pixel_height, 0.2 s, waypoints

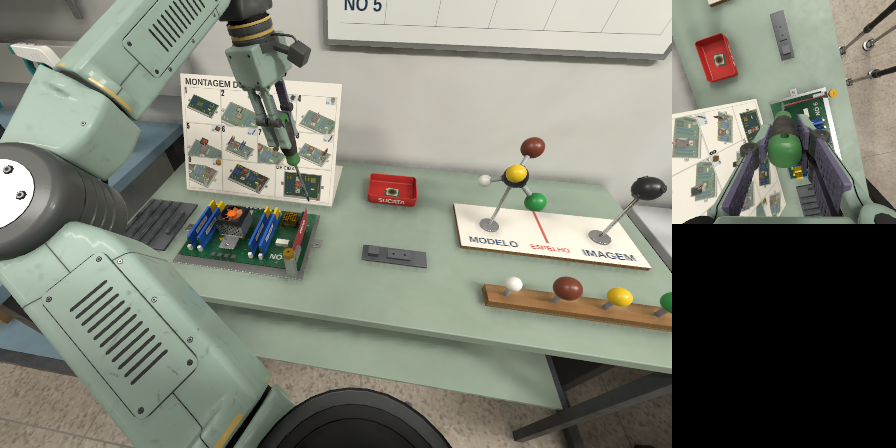R -95 261 487, 16 99 0, -42 7 -91, 31. Base. Head 9 46. Camera 529, 0 72 70, 100 0 0

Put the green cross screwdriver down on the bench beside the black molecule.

R328141263499497492491 B500500500 E498500
